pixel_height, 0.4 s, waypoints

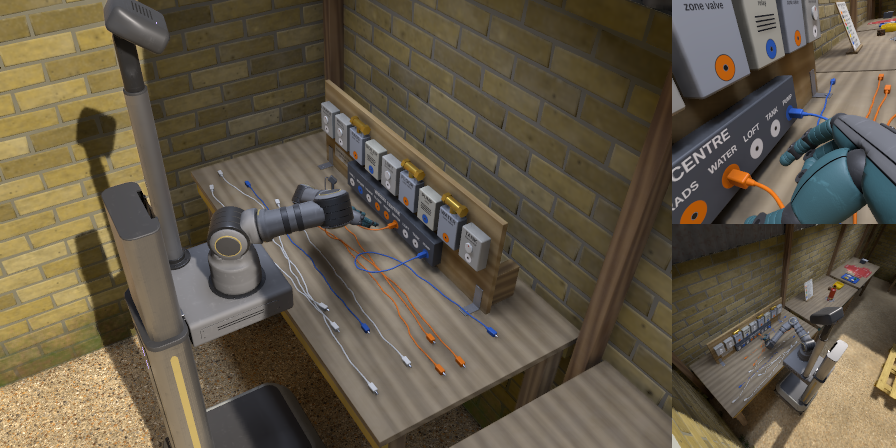R 88 1221 1527, 66 57 49, 60 0 -80, 34, tips 12 8 105, 13 71 105, 5 37 62. Base. Camera 1318, -1 63 78, 100 1 0

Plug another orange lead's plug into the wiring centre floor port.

R351207094500447500499t500500500i500500500m500500500 B500500500
